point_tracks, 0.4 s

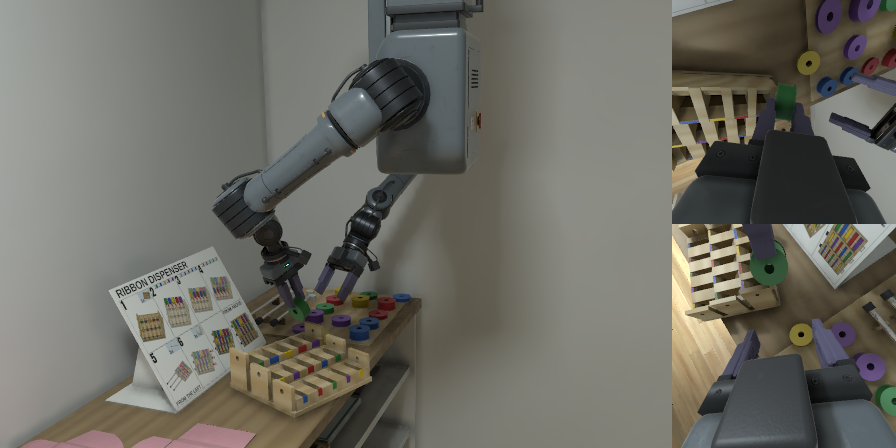R -13 180 1777, -46 84 -29, -69 -13 71, 76. L -104 187 1680, 30 85 44, 65 -51 56, 26. Base. Camera 677, -3 -98 -20
0: (350.4, 252.3, 1.812)
1: (342.8, 294.7, 1.743)
2: (317.9, 287.4, 1.811)
10: (277.5, 258.2, 1.627)
11: (299.7, 292.5, 1.692)
12: (287.2, 303.0, 1.667)
base: (0.000, 0.000, 0.000)

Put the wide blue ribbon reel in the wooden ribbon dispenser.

0: (354.2, 253.6, 1.804)
1: (355.5, 300.7, 1.761)
2: (330.4, 293.3, 1.829)
10: (262.4, 260.2, 1.571)
11: (276.4, 303.5, 1.618)
12: (270.2, 307.2, 1.605)
